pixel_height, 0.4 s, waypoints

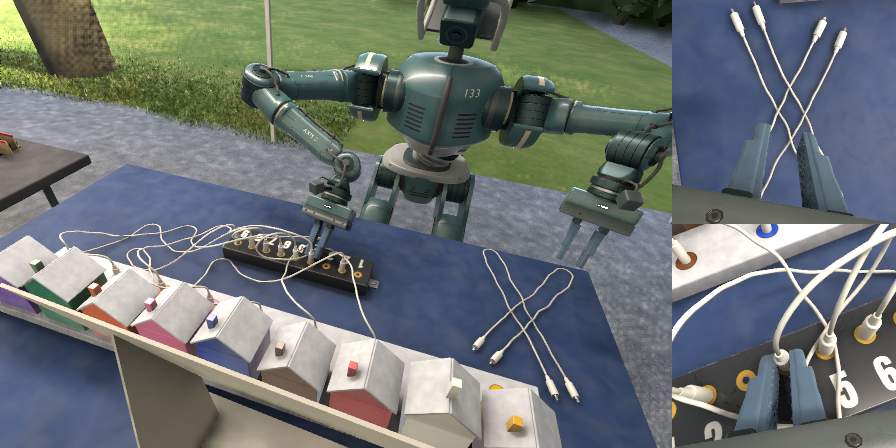R -14 540 583, -32 73 -60, -89 -2 45, 11. L 479 426 484, -21 93 -29, -81 0 59, 24. Base. Camera 597, 4 62 79, 100 -7 0

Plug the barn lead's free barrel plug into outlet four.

R312253049503500499489 L570256171500500500500 B500500500
